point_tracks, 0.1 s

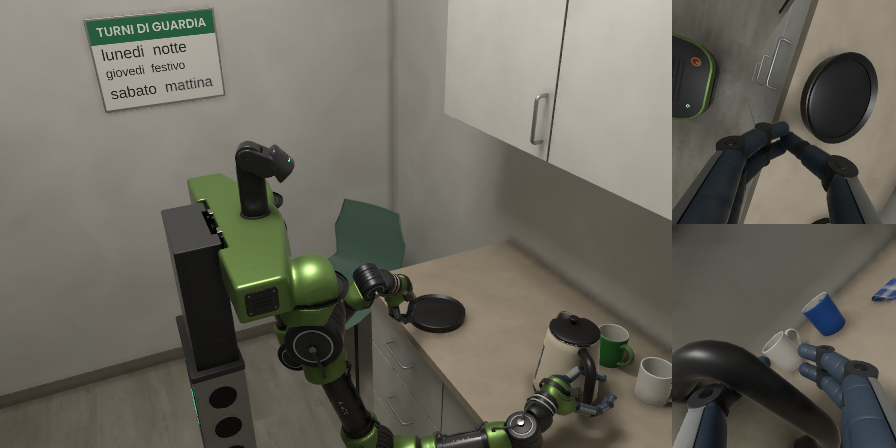R 627 386 1341, 98 -8 18, 15 89 -43, 29, tips 0 -23 145, 12 23 147, -12 23 147. L 208 269 1674, 30 72 63, 74 -59 32, 0, tips 0 5 144, 12 -3 146, -12 -3 146. Camera 2007, -5 -89 -46
0: (555.8, 394.3, 1.319)
1: (598.8, 377.1, 1.351)
2: (606.1, 398.4, 1.330)
3: (0.000, -0.023, 0.145)
4: (0.012, 0.023, 0.147)
5: (-0.012, 0.023, 0.147)
10: (396.7, 288.7, 1.598)
11: (408.4, 312.8, 1.677)
12: (403.6, 317.2, 1.671)
13: (0.000, 0.005, 0.144)
14: (0.012, -0.003, 0.146)
15: (-0.012, -0.003, 0.146)

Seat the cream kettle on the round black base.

0: (555.6, 393.6, 1.319)
1: (599.4, 377.7, 1.348)
2: (605.1, 395.4, 1.332)
3: (0.000, -0.018, 0.145)
4: (0.012, 0.018, 0.147)
5: (-0.012, 0.018, 0.147)
10: (396.7, 288.7, 1.598)
11: (408.5, 312.8, 1.677)
12: (403.6, 317.2, 1.671)
13: (0.000, 0.004, 0.144)
14: (0.012, -0.001, 0.145)
15: (-0.012, -0.001, 0.145)
